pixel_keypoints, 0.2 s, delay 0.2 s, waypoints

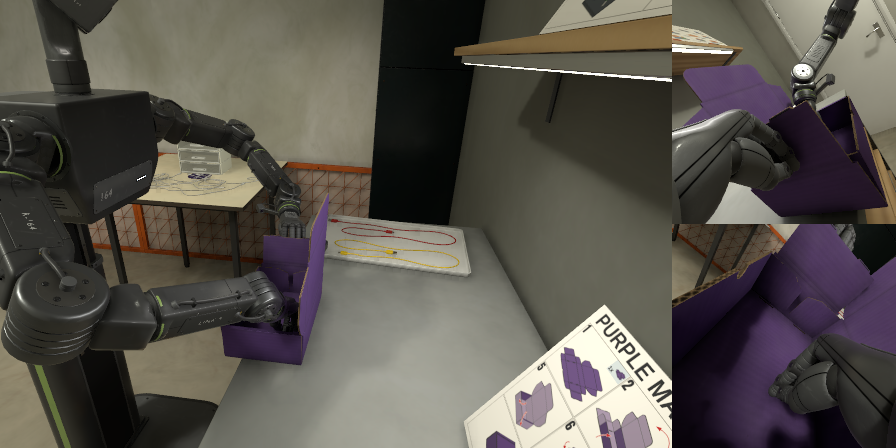R -124 234 847, 0 87 49, 30 -47 83, 0, tips 11 41 102, 17 37 104, 4 41 104, -10 42 102, -23 44 92. L -131 73 992, -3 98 -20, -30 18 94, 0, tips 9 -40 102, 19 -38 102, 2 -45 107, -10 -42 102, -23 -44 92. Base. Camera 1392, 3 -91 -40

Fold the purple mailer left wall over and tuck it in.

R439599503441667503444657503t505525484i498487493m500492496r500500500l500501500 L452472472449542483449542482t502501500i501498501m500503499l500500500 B500500500
